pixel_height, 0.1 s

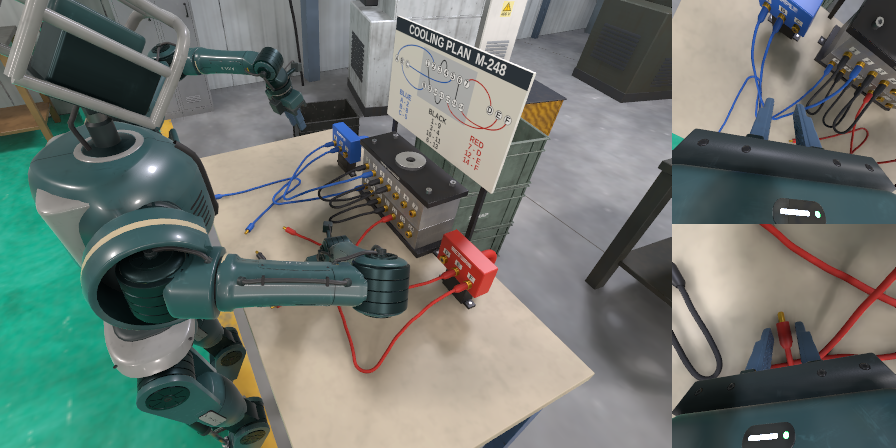R -34 790 686, -19 87 45, 93 1 37, 31. L -111 518 1029, 27 92 29, 71 1 -70, 28. Base. Camera 808, 0 67 75, 100 -1 0

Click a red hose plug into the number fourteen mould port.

R321270018500500500469 L297122290 B500500500
